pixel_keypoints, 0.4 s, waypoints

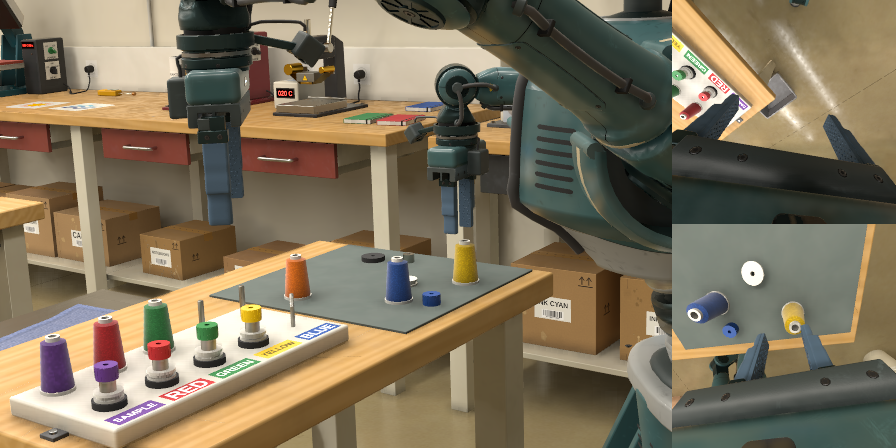R 187 -2 1696, 4 98 21, 53 -20 82, 43. L -101 -24 1033, 5 97 22, 0 22 -98, 110. Base. Camera 479, -5 -97 -22

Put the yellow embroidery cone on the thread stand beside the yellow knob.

R625389507620511507634498508 L381266500
